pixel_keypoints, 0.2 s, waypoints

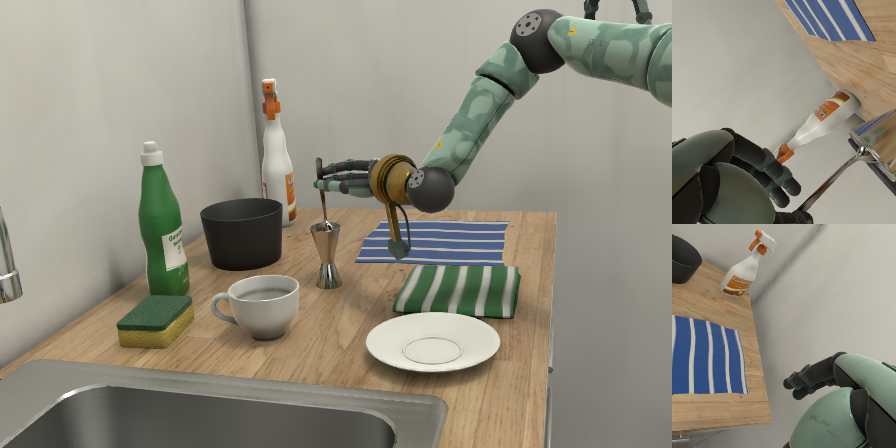R 367 -255 955, 7 96 28, -47 -22 86, 81, tips 13 -10 103, 18 89 104, 3 90 105. L -14 -60 1017, -92 3 39, -35 38 -86, 14, tips 13 -26 104, 18 -52 105, 4 -53 105. Camera 1297, -7 -96 -29

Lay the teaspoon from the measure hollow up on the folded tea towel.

R781103500 L571427500487438504492429496t500495500i500504500m500505500
